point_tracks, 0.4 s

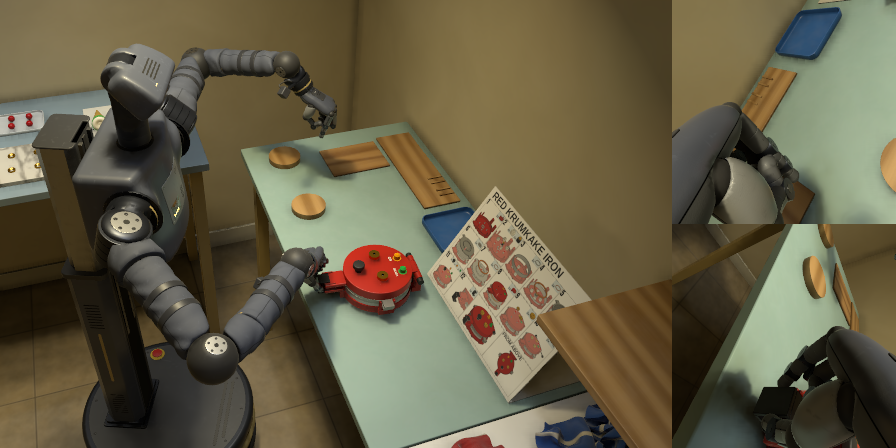R -46 143 1709, 39 61 69, -23 -66 71, 16, tips 15 26 124, 15 68 125, 7 45 62, -10 43 56, -22 42 51. L -42 -258 1970, -4 75 66, -98 -17 13, 0, tips 22 -44 80, 18 -48 124, 6 -43 74, -10 -40 67, -22 -38 60. Base. Camera 1295, 4 -75 -66
0: (295.4, 252.8, 1.626)
1: (317.9, 286.0, 1.696)
2: (314.8, 275.6, 1.722)
3: (0.015, 0.026, 0.124)
4: (0.015, 0.068, 0.125)
5: (0.007, 0.045, 0.062)
6: (-0.010, 0.043, 0.056)
7: (-0.022, 0.042, 0.051)
10: (321.4, 96.0, 1.891)
11: (316.9, 132.2, 1.972)
12: (323.7, 133.2, 1.969)
13: (0.022, -0.044, 0.080)
14: (0.018, -0.048, 0.124)
15: (0.006, -0.043, 0.074)
16: (-0.010, -0.040, 0.067)
17: (-0.022, -0.038, 0.060)
base: (0.000, 0.000, 0.000)

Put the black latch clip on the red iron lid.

0: (295.3, 252.8, 1.626)
1: (318.2, 287.3, 1.693)
2: (314.4, 274.3, 1.725)
3: (0.015, 0.019, 0.124)
4: (0.015, 0.075, 0.125)
5: (0.007, 0.044, 0.067)
6: (-0.010, 0.041, 0.059)
7: (-0.021, 0.040, 0.053)
10: (321.4, 96.0, 1.891)
11: (316.9, 132.1, 1.972)
12: (323.7, 133.2, 1.969)
13: (0.022, -0.045, 0.081)
14: (0.017, -0.048, 0.124)
15: (0.006, -0.044, 0.075)
16: (-0.010, -0.040, 0.066)
